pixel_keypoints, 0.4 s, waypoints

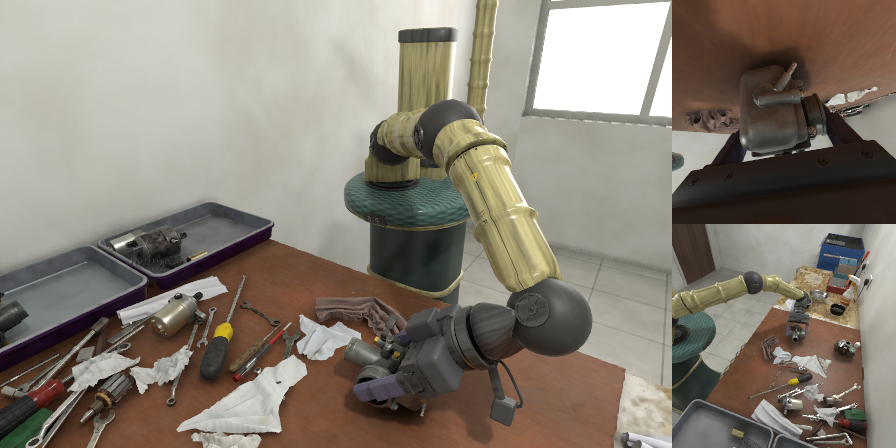R 59 189 531, -69 43 59, -47 36 -81, 88. Camera 437, -3 -91 -41

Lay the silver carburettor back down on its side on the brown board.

R620674500560665515522761482
